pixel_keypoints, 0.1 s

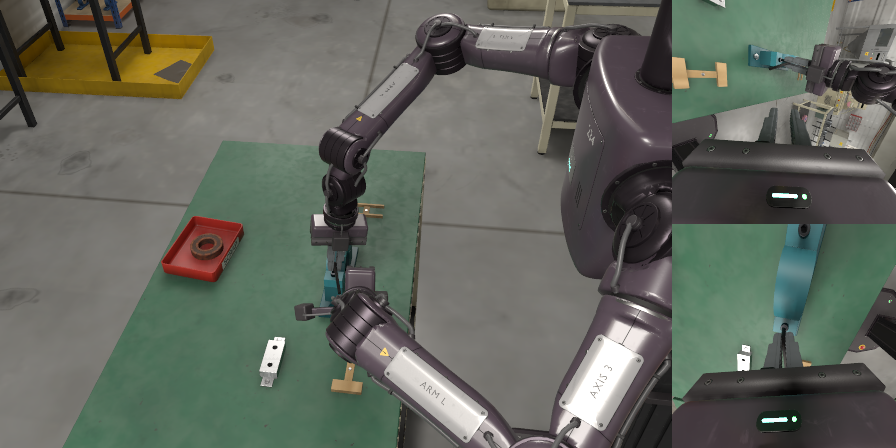R -3 84 1351, -9 76 65, 99 -1 14, 5. L 44 117 1133, 6 -10 99, 2 -99 -10, 18. Base. Camera 1076, -4 -75 -66

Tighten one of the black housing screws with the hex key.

R508493502496560499504556503 L523620500524581500524612500 B500500500
